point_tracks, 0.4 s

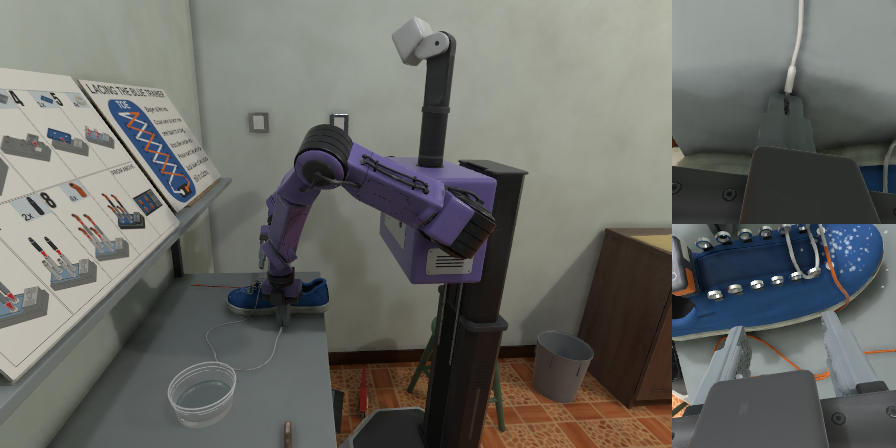R -194 127 1097, -6 94 -34, -100 -4 5, 60. L -140 261 959, 0 93 37, -98 -7 17, 2. Base. Camera 567, 2 -95 -31
0: (276.5, 227.4, 1.138)
1: (284.9, 264.9, 1.095)
2: (259.2, 263.6, 1.099)
10: (280.6, 281.1, 0.915)
11: (279.1, 319.3, 0.961)
12: (286.9, 320.3, 0.958)
base: (0.000, 0.000, 0.000)

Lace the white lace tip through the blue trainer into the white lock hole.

0: (276.6, 227.4, 1.138)
1: (285.0, 264.8, 1.096)
2: (259.3, 263.5, 1.099)
10: (281.2, 280.7, 0.922)
11: (279.8, 318.6, 0.969)
12: (286.9, 319.4, 0.966)
